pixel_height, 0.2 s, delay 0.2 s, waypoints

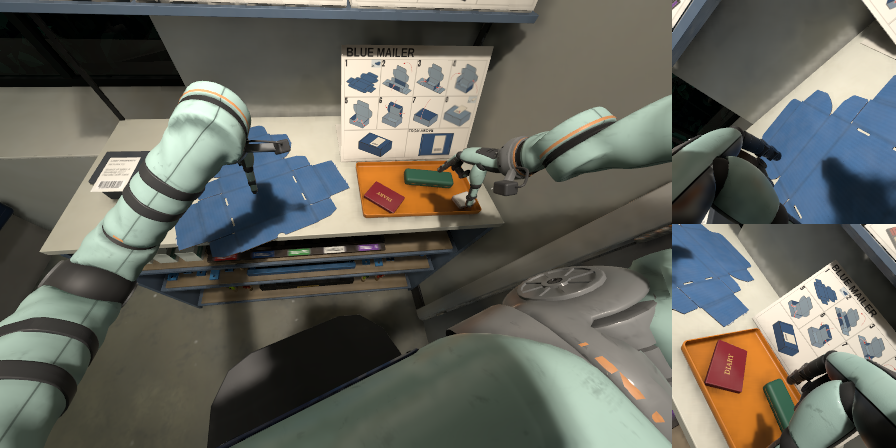R 270 360 316, -1 100 0, -37 0 93, 61, tips 13 -11 103, 13 89 104, 5 37 62. L -165 357 333, -1 100 0, 37 0 -93, 61, tips 13 11 103, 13 -89 104, 5 -37 62. Base. Camera 530, 4 86 51, 100 -5 0

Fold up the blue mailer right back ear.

R449183175500500499499t500500500i501500500m500500500 L242171172500500499500t500500500i500500500m500500500 B505531513
